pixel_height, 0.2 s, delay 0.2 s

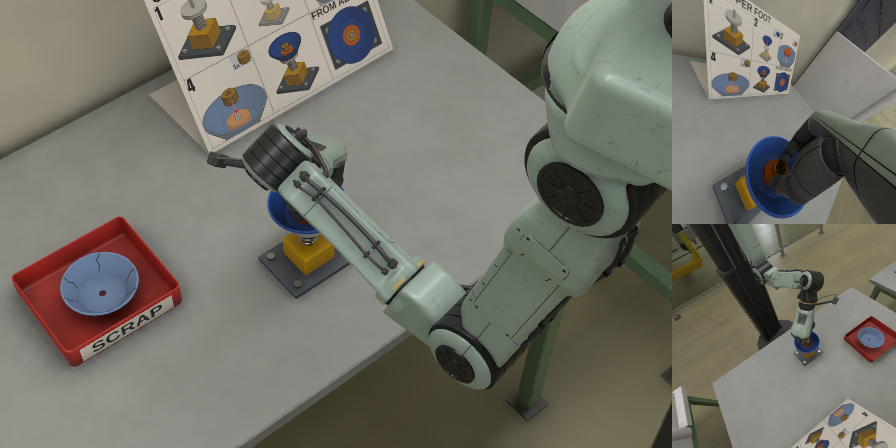R -54 1293 1080, 0 100 0, 39 0 92, 10, tips 20 36 149, 21 76 150, 8 54 75, -13 52 67. Base. Camera 1442, -1 78 62, 100 1 0

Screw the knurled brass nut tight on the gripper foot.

R305199150499559500501t499499500i500501500m500500500r500500500 B500500500
